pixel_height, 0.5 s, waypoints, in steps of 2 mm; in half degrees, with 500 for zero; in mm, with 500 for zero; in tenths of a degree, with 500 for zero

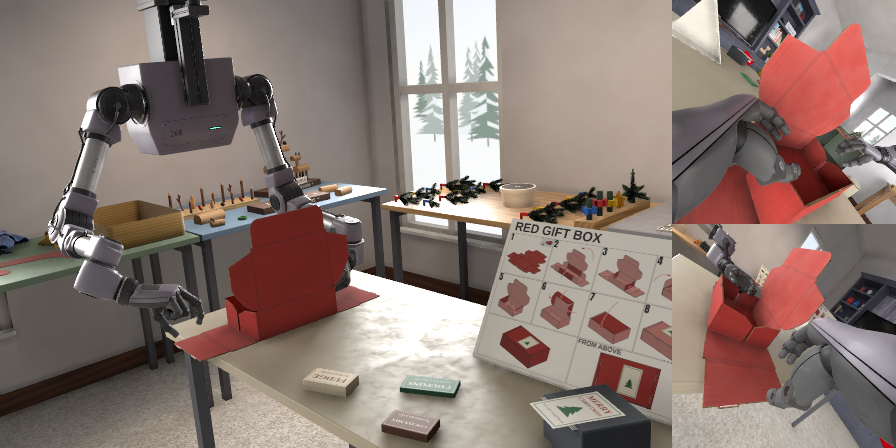R -387 536 1389, 42 91 4, 90 -42 9, 48, tips 15 15 125, 23 78 125, 5 78 126, -11 40 66, -27 38 59. L -107 529 1624, -82 18 -54, -53 9 84, 44, tips 15 -17 125, 23 -77 126, 5 -77 125, -11 -40 66, -27 -38 60. Base. Camera 1366, -2 23 97, 100 9 0

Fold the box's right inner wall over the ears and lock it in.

R183338397502492492501t500500500i500500500m500500500r500500500l500500500 L311279416501500500504t497504500i500500500m500499501r500500500l500501500
